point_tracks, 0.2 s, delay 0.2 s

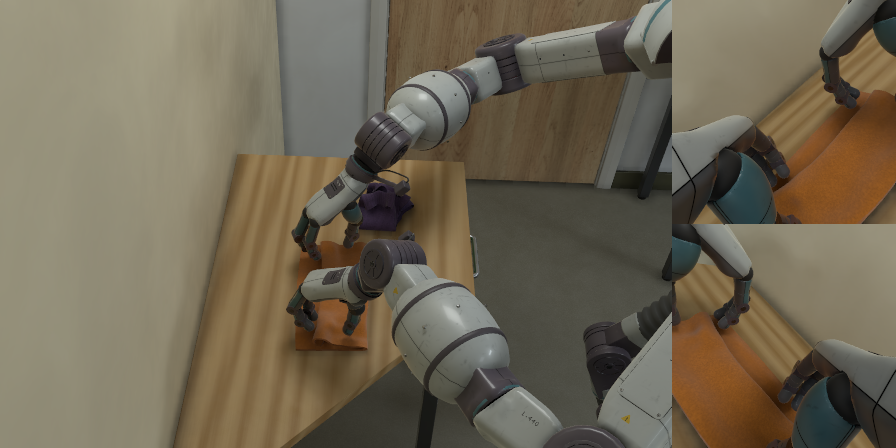R -10 44 1637, 1 71 70, -94 25 -23, 49, tips 21 22 153, 29 92 155, 6 92 154. L -12 180 1497, 0 71 71, 95 23 -22, 50, tips 21 -22 153, 30 -93 155, 6 -92 155. Base. Camera 2010, 0 -71 -71
0: (329.0, 201.3, 1.552)
1: (346.3, 240.2, 1.645)
2: (313.9, 249.0, 1.629)
3: (0.021, 0.022, 0.153)
4: (0.029, 0.092, 0.155)
5: (0.006, 0.092, 0.154)
10: (328.2, 277.8, 1.412)
11: (346.4, 325.4, 1.489)
12: (310.5, 315.7, 1.505)
13: (0.021, -0.022, 0.153)
14: (0.030, -0.093, 0.155)
15: (0.006, -0.092, 0.155)
base: (0.000, 0.000, 0.000)

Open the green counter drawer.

0: (326.1, 201.5, 1.552)
1: (343.7, 240.5, 1.644)
2: (310.9, 249.4, 1.628)
4: (0.030, 0.093, 0.155)
5: (0.006, 0.094, 0.154)
10: (325.0, 276.8, 1.413)
11: (343.3, 324.5, 1.490)
12: (307.4, 314.7, 1.506)
13: (0.021, -0.023, 0.153)
15: (0.006, -0.094, 0.155)
